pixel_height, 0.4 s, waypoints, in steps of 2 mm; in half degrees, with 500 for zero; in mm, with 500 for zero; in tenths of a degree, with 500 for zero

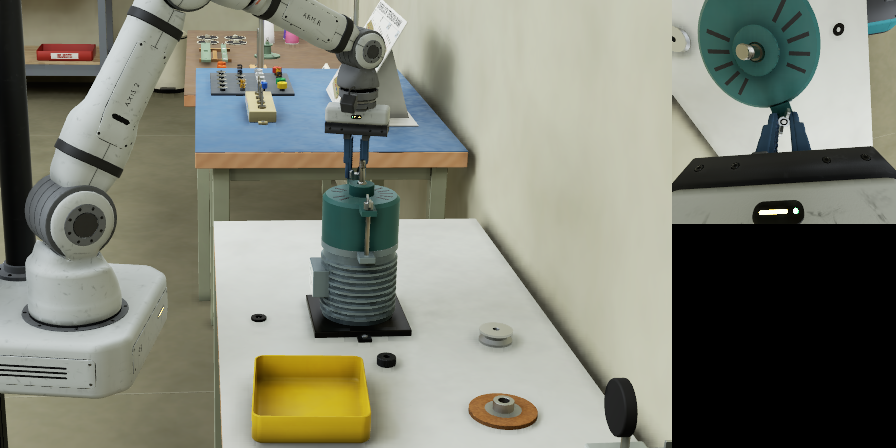R 51 561 1941, 0 100 1, -99 0 12, 14. Base. Camera 1531, 1 32 95, 100 -3 0

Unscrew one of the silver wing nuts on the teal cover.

R355170485499394500493 B500500500
